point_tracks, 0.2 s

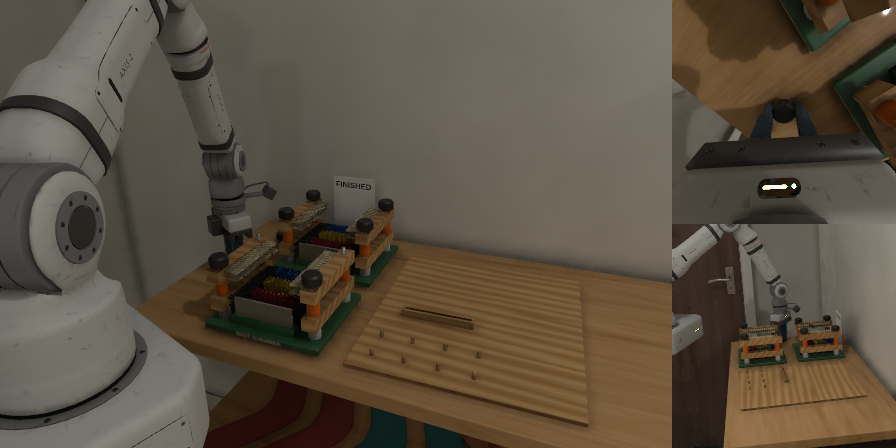R -213 83 1054, 2 93 38, 52 31 -79, 30. Camera 491, -2 -93 -38
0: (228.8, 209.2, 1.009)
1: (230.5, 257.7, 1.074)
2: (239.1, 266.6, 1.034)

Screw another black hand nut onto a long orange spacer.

0: (227.4, 196.0, 0.997)
1: (231.6, 248.3, 1.051)
2: (235.4, 251.7, 1.035)
